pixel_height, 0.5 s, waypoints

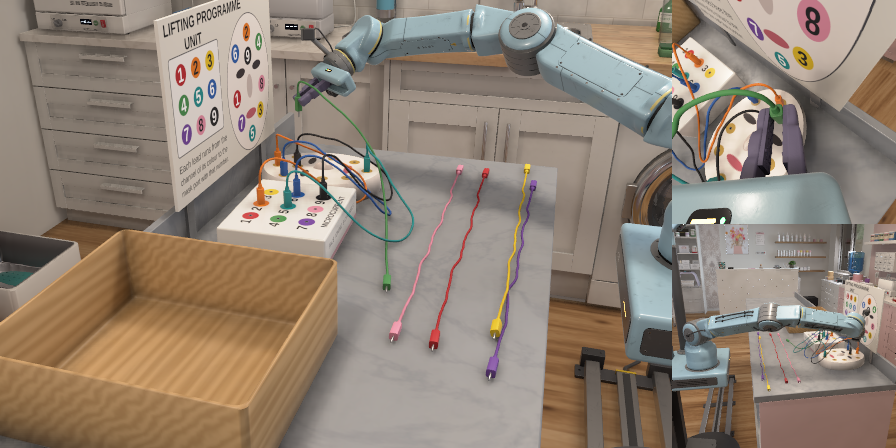R -72 392 1377, -73 49 -47, -55 -1 84, 11. Base. Camera 554, 0 44 90, 100 0 0

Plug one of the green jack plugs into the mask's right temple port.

R298129095500500500489 B500500500
